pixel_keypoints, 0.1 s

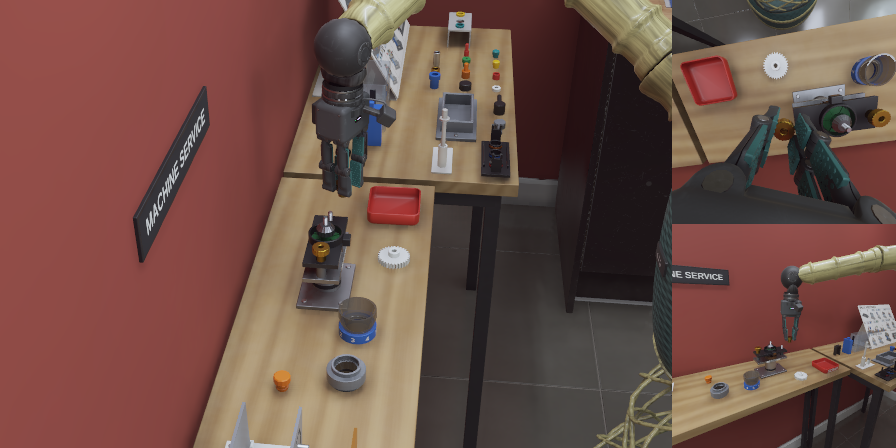R 11 -75 1609, 1 82 57, -54 48 -69, 23. Camera 1002, -1 -83 -56

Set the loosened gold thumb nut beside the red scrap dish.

R510338511519430506502438516
